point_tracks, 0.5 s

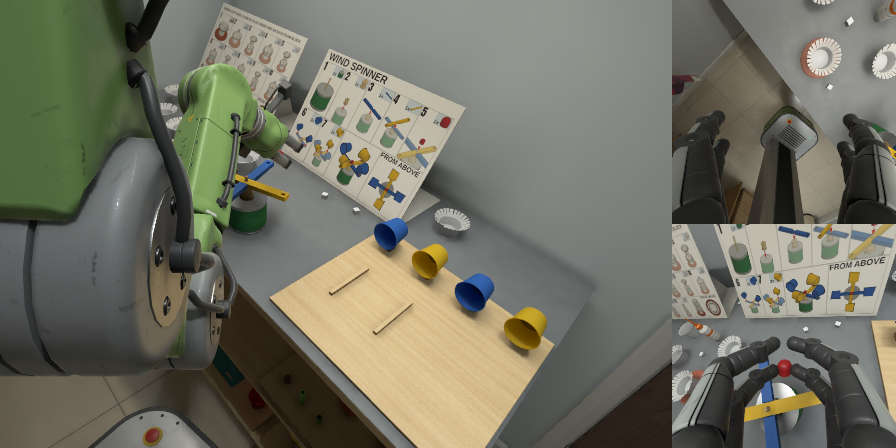R -105 -150 765, 22 7 97, 76 61 -21, 6, tips 18 -11 145, 18 11 145, -18 14 146, -18 -14 146. L -464 -276 773, -12 77 63, 99 4 14, 126, tips 18 74 147, 18 -74 147, -18 -74 147, -18 74 147. Base. Camera 568, 12 -76 -63
0: (255.7, 127.4, 0.648)
1: (276.3, 142.4, 0.768)
2: (286.2, 150.1, 0.762)
3: (0.018, -0.011, 0.145)
4: (0.018, 0.011, 0.145)
5: (-0.018, 0.014, 0.146)
6: (-0.018, -0.014, 0.146)
10: (82.7, 16.5, 0.697)
11: (139.2, 86.6, 0.783)
12: (59.8, 80.0, 0.762)
13: (0.018, 0.074, 0.147)
14: (0.018, -0.074, 0.147)
15: (-0.018, -0.074, 0.147)
16: (-0.018, 0.074, 0.147)
base: (0.000, 0.000, 0.000)

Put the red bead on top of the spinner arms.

0: (234.0, 144.5, 0.644)
1: (263.3, 144.8, 0.759)
2: (272.0, 150.3, 0.755)
3: (0.018, -0.012, 0.144)
4: (0.018, 0.011, 0.144)
5: (-0.018, 0.008, 0.144)
6: (-0.018, -0.008, 0.144)
10: (82.9, 16.5, 0.697)
11: (139.3, 86.7, 0.783)
12: (59.9, 79.9, 0.762)
